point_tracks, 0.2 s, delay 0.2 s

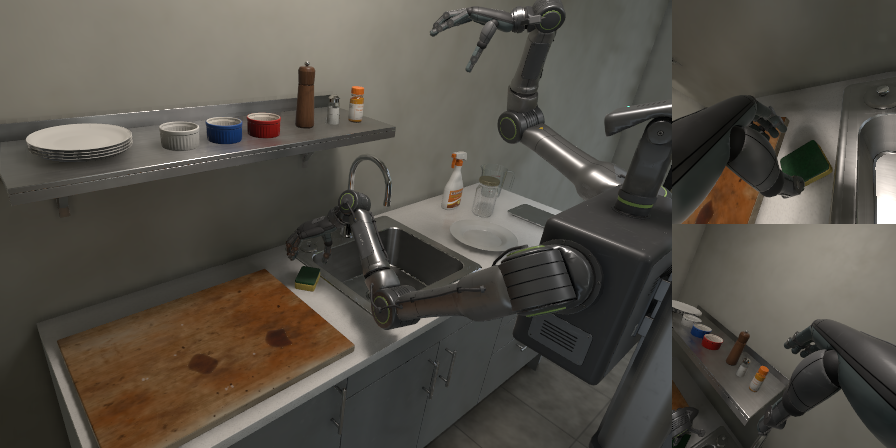R 318 -477 1237, -65 64 41, -70 -71 -2, 114, tips 18 -13 147, 25 124 148, 5 125 149, -15 125 145, -33 123 122. L -83 101 1449, -14 88 45, 97 21 -11, 78, tips 18 -8 148, 25 -104 149, 5 -104 149, -15 -104 145, -33 -107 130. Camera 1016, 7 -89 -45
0: (486.5, 11.4, 1.187)
1: (468.9, 65.6, 1.238)
2: (434.5, 30.2, 1.236)
3: (0.018, -0.013, 0.147)
4: (0.025, 0.124, 0.148)
5: (0.005, 0.125, 0.149)
6: (-0.015, 0.125, 0.145)
7: (-0.033, 0.123, 0.122)
10: (313.4, 221.5, 1.395)
11: (323.9, 258.0, 1.444)
12: (294.1, 251.3, 1.455)
13: (0.018, -0.008, 0.148)
14: (0.025, -0.104, 0.149)
15: (0.005, -0.104, 0.149)
16: (-0.015, -0.104, 0.145)
17: (-0.033, -0.107, 0.130)

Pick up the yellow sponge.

0: (486.5, 11.4, 1.187)
1: (469.0, 65.6, 1.238)
2: (434.5, 30.2, 1.236)
10: (312.2, 235.2, 1.415)
11: (322.7, 270.7, 1.464)
12: (293.3, 264.0, 1.475)
14: (0.025, -0.105, 0.149)
